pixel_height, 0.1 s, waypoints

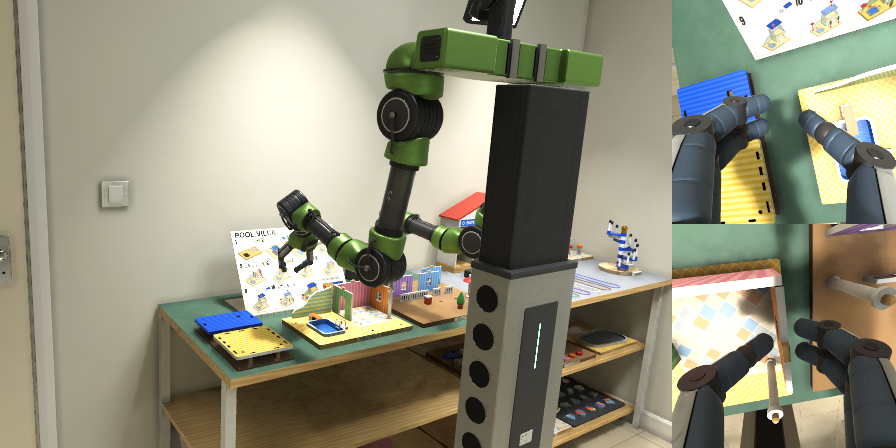R 179 566 1897, 11 99 7, 83 -13 55, 18, tips 0 -18 145, 12 17 146, -12 17 146. L -117 474 1713, -33 87 37, 93 24 28, 24, tips 0 21 145, 12 -20 146, -12 -19 146. Base. Camera 680, 1 19 98, 100 -5 0

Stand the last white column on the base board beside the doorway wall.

R381270152500500500511t500495500i500506500m500506500 L290266206500501500501t500500500i500500500m500500500 B500499500
